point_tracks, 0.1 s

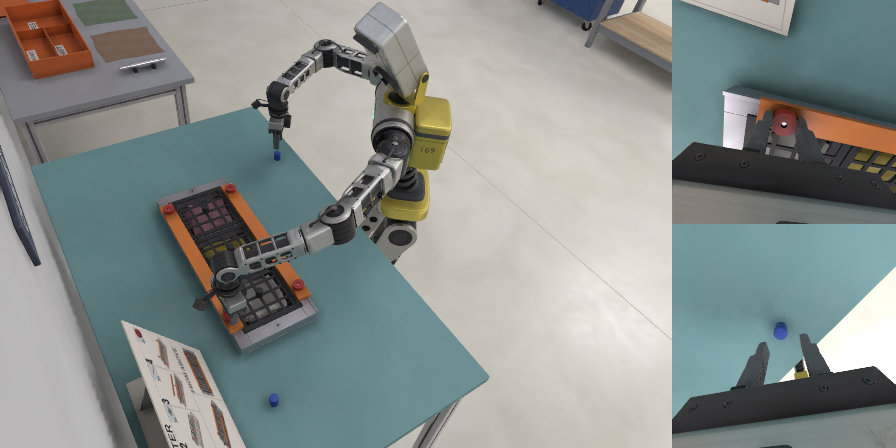R -212 -301 1886, -9 68 73, 11 -72 68, 44. L -282 242 1381, -9 68 73, -56 -64 53, 32. Base. Camera 1267, 9 -68 -73
0: (277.2, 113.0, 1.799)
1: (275.1, 145.8, 1.864)
2: (278.5, 135.1, 1.908)
10: (226.8, 287.3, 1.293)
11: (225.0, 306.7, 1.394)
12: (233.8, 321.0, 1.367)
base: (0.000, 0.000, 0.000)

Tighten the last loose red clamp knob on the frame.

0: (277.2, 112.9, 1.799)
1: (275.2, 145.8, 1.864)
2: (278.5, 135.1, 1.908)
10: (227.1, 287.0, 1.294)
11: (224.1, 304.5, 1.399)
12: (235.3, 322.7, 1.364)
